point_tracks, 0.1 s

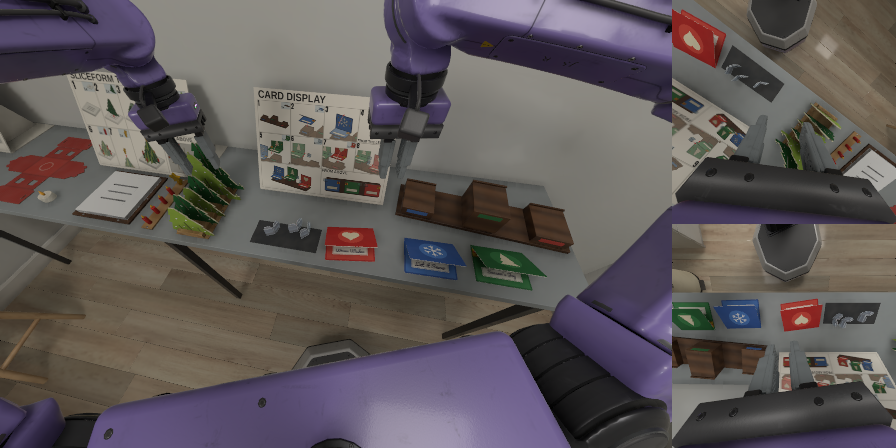R 96 -96 385, 1 57 82, -100 1 1, 19. L -281 -126 465, 8 62 78, -97 24 -10, 46. Base. Camera 576, 0 -56 -83
0: (408.8, 94.4, 0.286)
1: (402.3, 166.9, 0.384)
2: (379.4, 167.2, 0.385)
10: (160.3, 102.6, 0.371)
11: (183.4, 166.0, 0.462)
12: (216.2, 159.2, 0.469)
base: (0.000, 0.000, 0.000)

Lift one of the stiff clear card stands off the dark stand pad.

0: (366.4, 127.0, 0.336)
1: (371.2, 185.6, 0.432)
2: (351.1, 182.5, 0.438)
10: (166.6, 108.9, 0.396)
11: (192.3, 172.9, 0.476)
12: (222.6, 161.6, 0.484)
